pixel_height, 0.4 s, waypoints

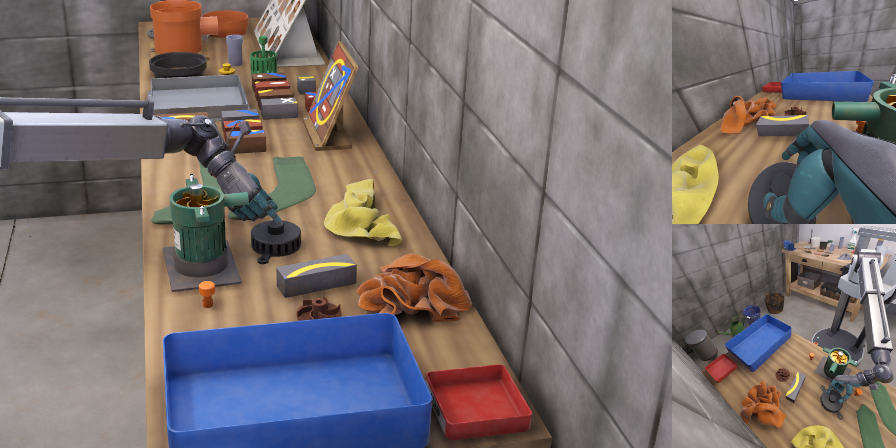R -121 910 1808, 67 74 11, 17 0 -99, 28, tips 15 15 122, 15 80 123, 6 36 87, -8 31 78, -18 32 70. Base. Camera 990, 1 46 89, 100 -1 0

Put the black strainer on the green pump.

R273225048500500500499t500500500i500500500m500500500r500500499l500500501 B500500500
